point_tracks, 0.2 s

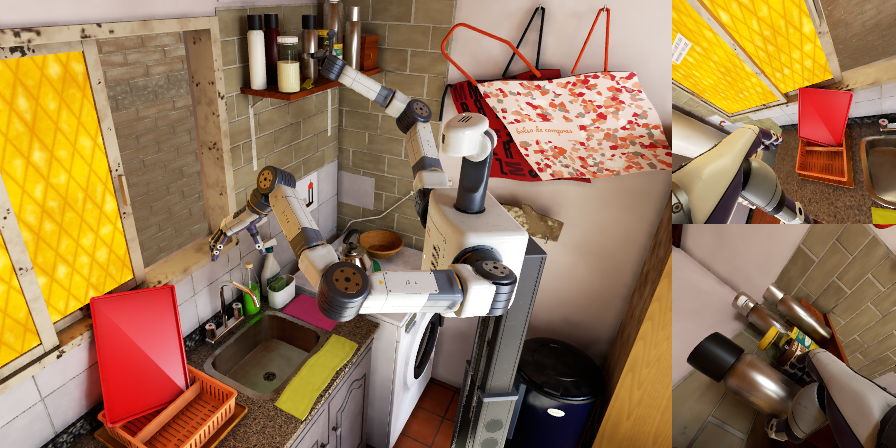R -90 -630 1700, -77 -31 56, 64 -34 69, 62, tips 14 9 124, 19 86 125, 3 86 125, -13 85 122, -27 82 109. L -249 71 1184, -1 89 46, 100 -3 9, 96, tips 15 12 123, 21 -106 124, 4 -106 125, -13 -107 122, -28 -104 102. Base. Camera 1211, 1 -89 -46
0: (335.5, 56.3, 1.633)
1: (302.9, 53.8, 1.671)
2: (318.0, 51.8, 1.728)
3: (0.014, 0.009, 0.124)
4: (0.019, 0.086, 0.125)
5: (0.003, 0.086, 0.125)
6: (-0.013, 0.085, 0.122)
7: (-0.027, 0.082, 0.109)
10: (234.3, 208.7, 1.129)
11: (261.1, 249.8, 1.189)
12: (215.5, 251.4, 1.179)
13: (0.015, 0.012, 0.123)
14: (0.021, -0.106, 0.124)
15: (0.004, -0.106, 0.125)
16: (-0.013, -0.107, 0.122)
17: (-0.028, -0.104, 0.102)
base: (0.000, 0.000, 0.000)

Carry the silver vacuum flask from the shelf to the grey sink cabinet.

0: (335.3, 56.5, 1.633)
1: (301.7, 54.2, 1.668)
2: (318.9, 51.9, 1.732)
3: (0.015, 0.002, 0.124)
4: (0.021, 0.089, 0.125)
5: (0.004, 0.090, 0.125)
6: (-0.013, 0.089, 0.122)
7: (-0.027, 0.089, 0.109)
10: (234.3, 208.6, 1.129)
11: (261.1, 249.7, 1.189)
12: (215.5, 251.4, 1.179)
